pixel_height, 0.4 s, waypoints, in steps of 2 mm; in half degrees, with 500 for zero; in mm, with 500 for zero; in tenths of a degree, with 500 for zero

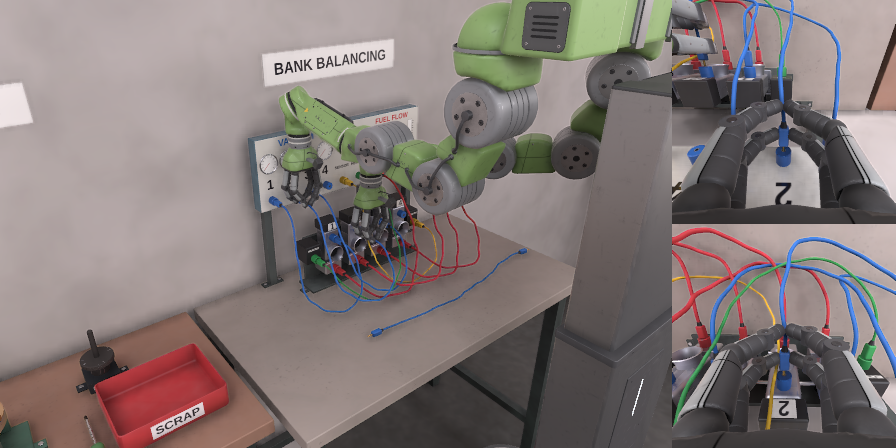R 80 648 1269, 0 100 0, -78 0 -63, 0, tips 18 -6 147, 18 9 148, -18 12 146, -18 -11 146. L -101 534 1258, 0 100 0, -82 0 -57, 0, tips 18 6 148, 18 -9 148, -18 -11 146, -18 11 146. Base. Camera 1590, -1 43 90, 100 3 0

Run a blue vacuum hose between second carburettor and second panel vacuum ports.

R369233471500500500500t500530481i500459471m500461475r500537476 L302198529501500500500t500470480i500542470m500537476r500463476 B500500500
